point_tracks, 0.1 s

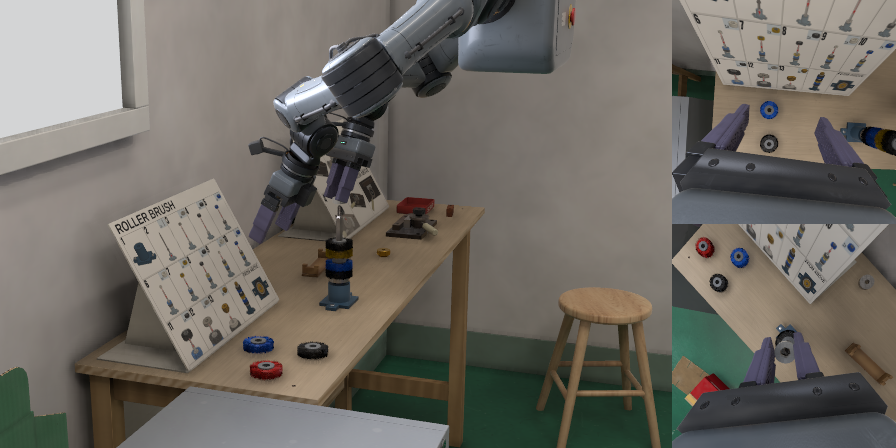R 2 -62 2097, -31 95 0, -62 -20 76, 28. L -122 8 1864, -40 82 41, 42 -23 88, 93. Base. Camera 709, 0 -97 -25
0: (353.3, 139.5, 2.097)
1: (342.9, 195.5, 2.078)
2: (328.7, 191.4, 2.115)
10: (294.5, 173.4, 1.815)
11: (284.1, 220.4, 1.914)
12: (255.4, 234.4, 1.815)
base: (0.000, 0.000, 0.000)

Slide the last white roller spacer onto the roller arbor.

0: (353.3, 143.2, 2.099)
1: (338.7, 198.0, 2.091)
2: (332.8, 196.3, 2.106)
10: (294.5, 173.4, 1.815)
11: (284.1, 220.4, 1.913)
12: (255.4, 234.4, 1.814)
